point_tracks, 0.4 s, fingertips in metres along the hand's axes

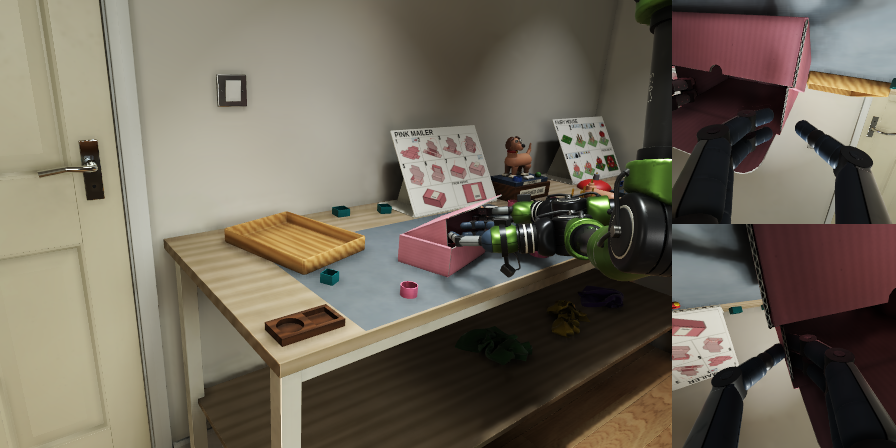R 379 -27 1272, -87 2 49, -48 17 -86, 0, tips 0 -6 144, 12 7 146, -12 9 146. L 283 21 1083, -54 -8 84, -82 25 -51, 24, tips 0 21 146, 12 -20 147, -12 -20 147. Base. Camera 1277, 3 -95 -32
0: (525.3, 211.3, 1.213)
1: (478.1, 212.4, 1.281)
2: (476.4, 213.5, 1.263)
3 thumb: (0.000, -0.006, 0.144)
4 index: (0.012, 0.007, 0.146)
5 middle: (-0.012, 0.009, 0.146)
10: (504.4, 237.8, 0.983)
11: (453.3, 234.7, 1.072)
12: (466.6, 229.7, 1.094)
13 thumb: (0.000, 0.021, 0.146)
14 index: (0.012, -0.020, 0.147)
15 middle: (-0.012, -0.020, 0.147)
base: (0.000, 0.000, 0.000)

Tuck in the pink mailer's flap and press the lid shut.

0: (525.2, 211.5, 1.213)
1: (478.0, 212.5, 1.280)
2: (476.3, 213.7, 1.263)
3 thumb: (0.000, 0.014, 0.134)
4 index: (0.012, -0.013, 0.135)
5 middle: (-0.012, -0.010, 0.136)
10: (476.5, 220.7, 0.940)
11: (418.1, 233.2, 1.021)
12: (455.3, 219.8, 1.072)
13 thumb: (0.000, 0.054, 0.146)
14 index: (0.012, -0.053, 0.147)
15 middle: (-0.012, -0.053, 0.147)
